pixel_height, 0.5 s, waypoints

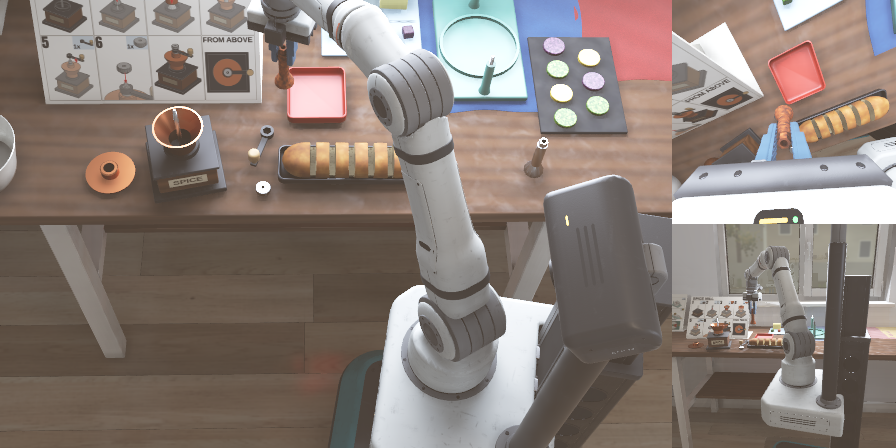R -64 1344 1108, 0 100 -1, 95 0 -31, 18. Base. Camera 1533, 2 87 49, 100 -2 0

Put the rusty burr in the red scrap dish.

R321059125501501500482 B499500501
